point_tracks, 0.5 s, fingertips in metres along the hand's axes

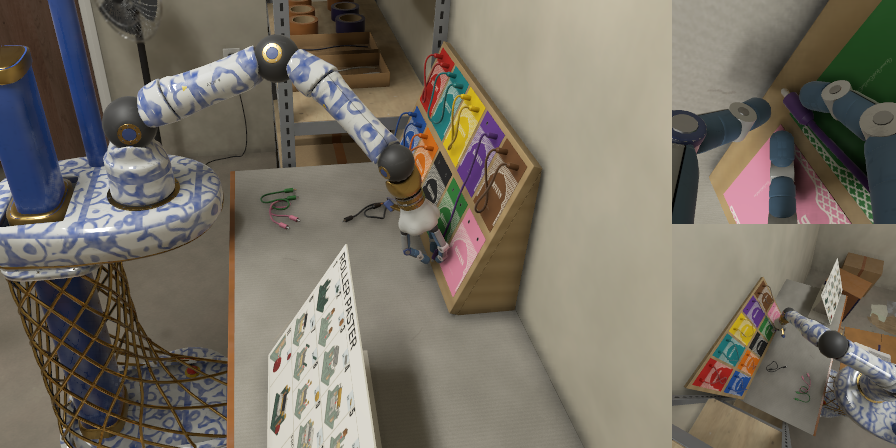R 215 67 1490, 38 76 54, 91 -40 -8, 25, tips 0 -19 146, 26 5 148, -14 6 146. Base. Camera 963, -1 -82 -57
0: (415.7, 211.9, 1.425)
1: (423.4, 257.6, 1.491)
2: (442.2, 249.5, 1.488)
3 thumb: (0.000, -0.019, 0.146)
4 index: (0.026, 0.005, 0.148)
5 middle: (-0.014, 0.006, 0.146)
base: (0.000, 0.000, 0.000)

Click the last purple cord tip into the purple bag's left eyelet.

0: (417.1, 212.7, 1.427)
1: (430.1, 256.1, 1.492)
2: (438.5, 252.4, 1.490)
3 thumb: (0.000, -0.013, 0.146)
4 index: (0.007, 0.005, 0.146)
5 middle: (0.000, 0.001, 0.142)
